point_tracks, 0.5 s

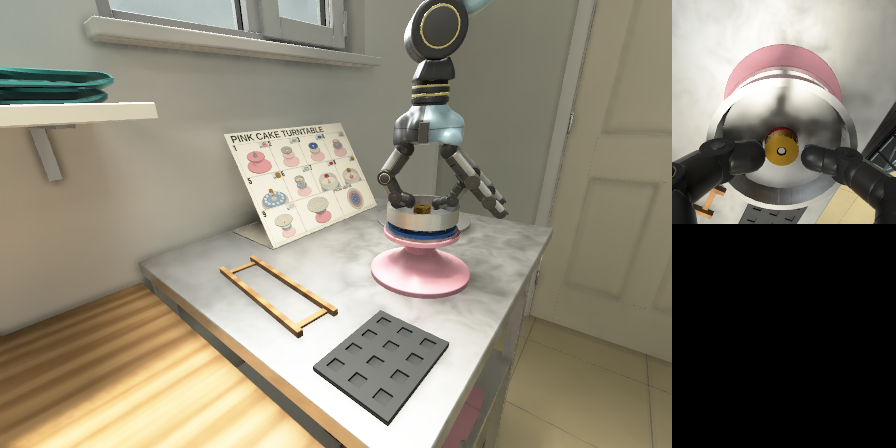R 161 -33 569, 4 93 36, 93 9 -36, 29, tips 0 -28 158, 30 125 157, 0 25 160, -30 122 159. Base. Camera 315, -4 -93 -35
0: (426.5, 138.1, 0.526)
1: (409.0, 204.2, 0.578)
2: (436.3, 206.1, 0.560)
3: (0.000, -0.028, 0.158)
4: (0.030, 0.125, 0.157)
5: (0.000, 0.025, 0.160)
6: (-0.030, 0.122, 0.159)
base: (0.000, 0.000, 0.000)

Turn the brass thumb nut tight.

0: (426.5, 138.1, 0.526)
1: (411.5, 204.4, 0.576)
2: (433.6, 206.0, 0.562)
3: (0.000, -0.026, 0.158)
4: (0.030, 0.124, 0.157)
5: (0.000, 0.017, 0.160)
6: (-0.030, 0.124, 0.157)
